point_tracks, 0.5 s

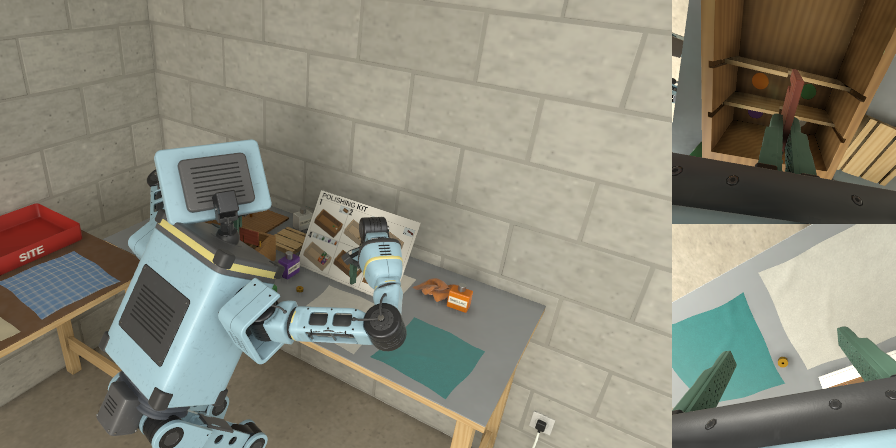R 96 197 1627, -5 88 48, -71 -37 60, 110. L -364 26 1975, -6 88 48, 38 -43 82, 5. Base. Camera 1137, 6 -88 -48
0: (369.7, 254.1, 1.570)
1: (382.7, 297.3, 1.588)
2: (351.0, 278.4, 1.667)
10: (235.4, 201.0, 1.918)
11: (238.3, 228.6, 1.986)
12: (234.7, 231.6, 1.965)
base: (0.000, 0.000, 0.000)

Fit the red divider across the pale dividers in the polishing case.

10: (235.6, 203.6, 1.923)
11: (238.1, 231.4, 1.989)
12: (235.2, 233.7, 1.972)
